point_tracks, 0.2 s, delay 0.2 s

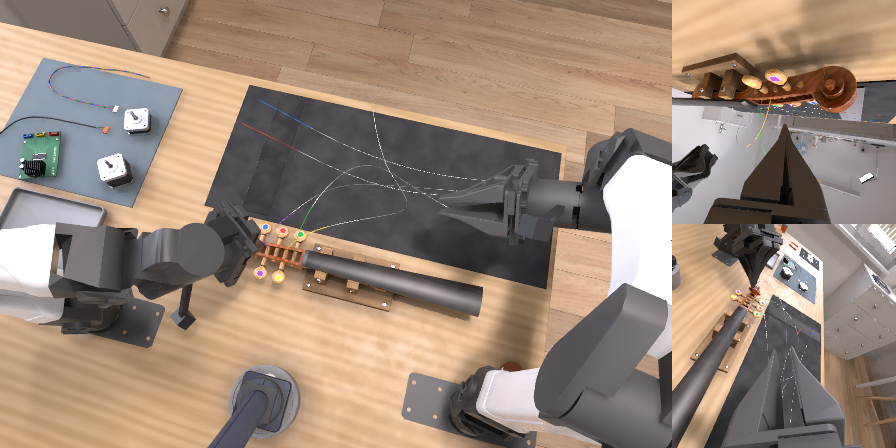R 142 -23 592, -86 -12 49, -8 -93 -36, 16. L -117 35 699, 62 -27 74, -63 -73 27, 0. Camera 758, 0 -33 -94
0: (551.6, 215.2, 0.533)
1: (447.8, 217.6, 0.599)
2: (448.1, 191.0, 0.586)
10: (187.7, 274.9, 0.610)
11: (252.6, 241.9, 0.701)
12: (260.5, 251.9, 0.696)

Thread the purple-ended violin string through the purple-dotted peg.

0: (551.7, 215.1, 0.534)
1: (448.0, 217.5, 0.599)
2: (448.3, 190.9, 0.586)
10: (187.4, 275.3, 0.612)
11: (252.0, 242.4, 0.703)
12: (259.9, 252.3, 0.698)
